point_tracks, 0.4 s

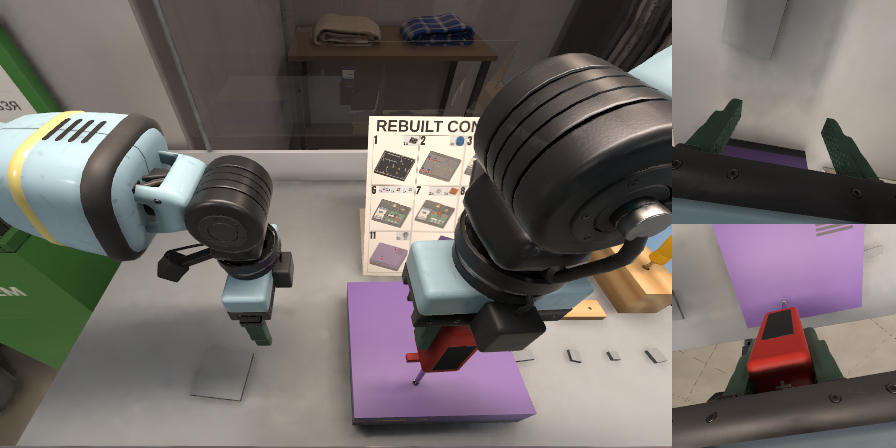R 112 108 296, 0 67 74, 100 -4 3, 42. L -99 121 444, 0 67 74, -1 -74 67, 85. Base. Head 0 48. Camera 520, 0 -68 -74
0: (497.8, 262.3, 0.207)
1: (417.6, 334.4, 0.295)
2: (479.9, 331.4, 0.297)
10: (250.6, 257.1, 0.355)
11: (272.0, 274.6, 0.479)
12: (261.8, 341.2, 0.409)
base: (0.000, 0.000, 0.000)
head: (0.001, 0.829)

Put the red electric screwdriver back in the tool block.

0: (502.6, 255.9, 0.202)
1: (426.1, 331.6, 0.289)
2: (476.6, 328.0, 0.292)
10: (250.4, 257.2, 0.355)
11: (271.9, 274.7, 0.479)
12: (261.6, 341.4, 0.408)
